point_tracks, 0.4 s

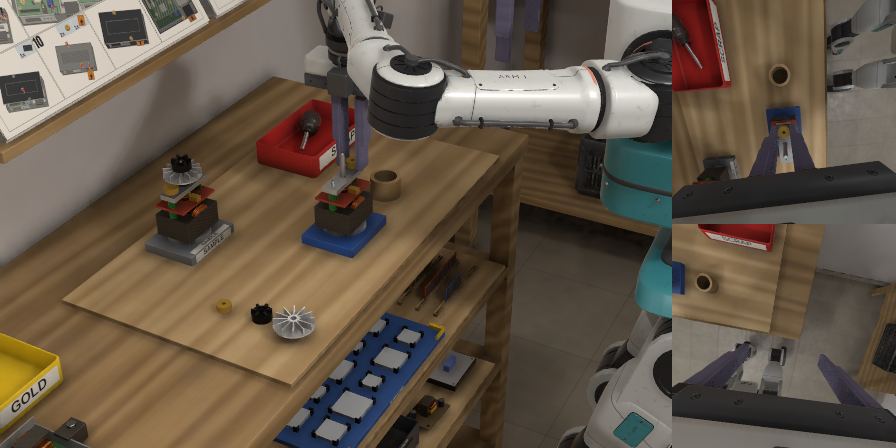R 302 -309 1863, 3 84 54, 46 -49 74, 128. L 25 -99 1692, 3 85 53, 89 22 -40, 20. Base. Camera 955, -3 -84 -54
0: (521.4, -32.3, 1.798)
1: (501.0, 54.0, 1.808)
2: (531.7, 21.6, 1.917)
10: (349.9, 84.9, 1.628)
11: (363.5, 159.9, 1.684)
12: (339.6, 154.7, 1.700)
base: (0.000, 0.000, 0.000)

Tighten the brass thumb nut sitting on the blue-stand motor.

0: (521.3, -32.2, 1.798)
1: (501.0, 54.1, 1.808)
2: (531.6, 21.7, 1.918)
10: (350.4, 84.1, 1.628)
11: (354.0, 161.2, 1.680)
12: (349.7, 151.7, 1.705)
